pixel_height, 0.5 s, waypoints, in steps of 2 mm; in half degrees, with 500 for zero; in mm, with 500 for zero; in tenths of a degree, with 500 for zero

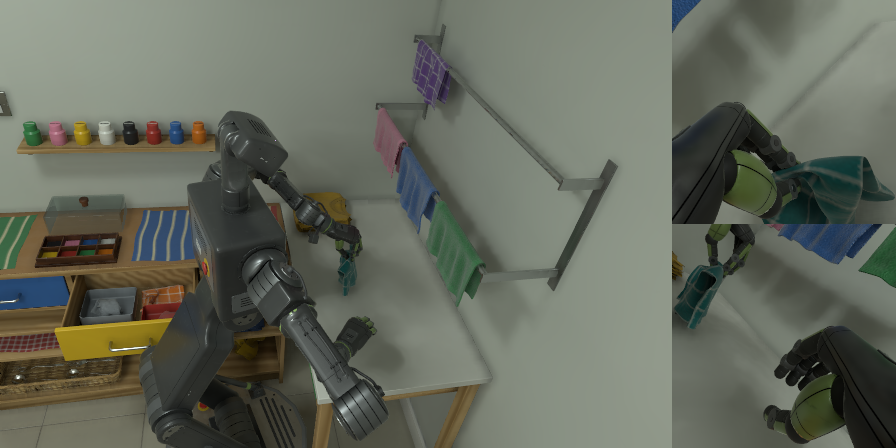R 169 1112 943, 33 78 53, 41 -62 67, 30, tips 15 25 124, 21 69 125, 4 69 125, -12 70 122, -28 71 109. L 159 1066 1230, 31 95 2, -95 30 6, 1, tips 14 -29 124, 23 -43 123, 5 -46 125, -12 -47 122, -28 -64 109. Base. Camera 1383, 6 60 79, 100 -10 0

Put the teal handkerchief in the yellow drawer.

R356333135500500500499t500500500i500498500m500500500r500499500l500500500 L353254157500467490499t503480493i497508496m500506497r500500500l500502500 B500500500
